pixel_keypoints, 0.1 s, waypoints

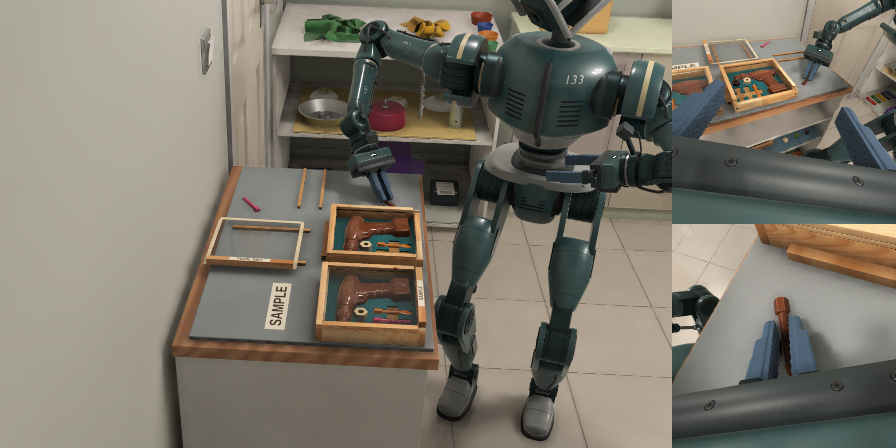R 125 -70 2094, 37 91 -20, -85 24 -46, 12. L 460 -114 1683, -84 -6 54, 53 -33 78, 110. Base. Camera 1032, 3 -86 -51

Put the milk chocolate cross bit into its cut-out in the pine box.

R530396501551457500544460502 L783417500 B500500500
